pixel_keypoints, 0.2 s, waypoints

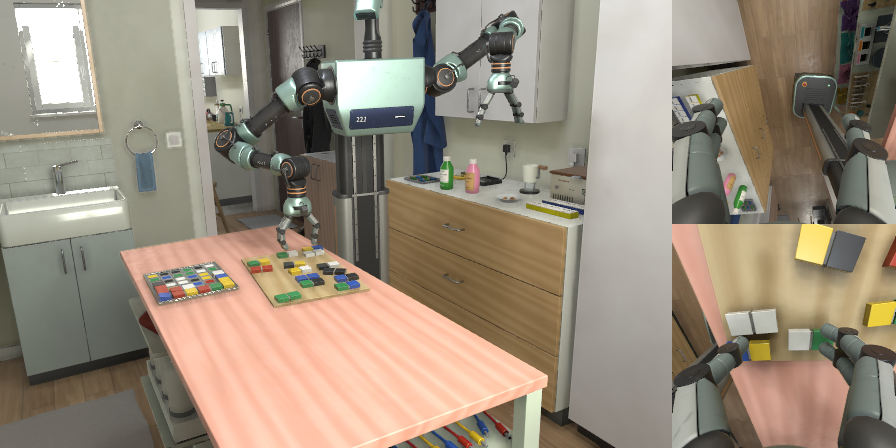R -115 57 1773, 4 97 26, -92 13 -37, 79, tips 0 -49 146, 12 48 147, -12 48 147. L 522 -332 1812, 4 96 26, -95 12 -28, 126, tips 0 75 145, 12 -74 147, -12 -74 147. Base. Camera 564, -4 -96 -26

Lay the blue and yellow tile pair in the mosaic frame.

R470468519487519520456526519t500500500i500501500m500500500 L662287500 B500500500
